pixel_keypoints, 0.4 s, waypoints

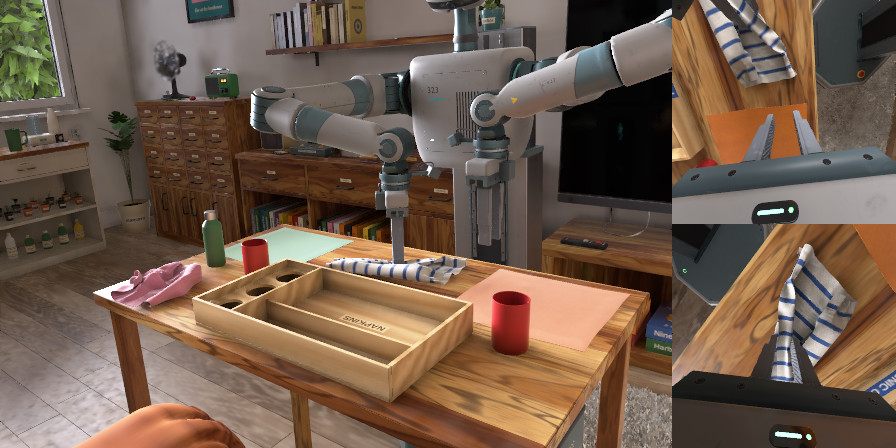R 141 80 1268, 6 96 28, -8 28 -96, 27. L 317 25 1157, 6 96 28, 63 -25 73, 35. Base. Camera 460, -6 -96 -28

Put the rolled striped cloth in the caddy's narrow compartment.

R559475500561547498561556503 L652431500657511500646522500 B500500500
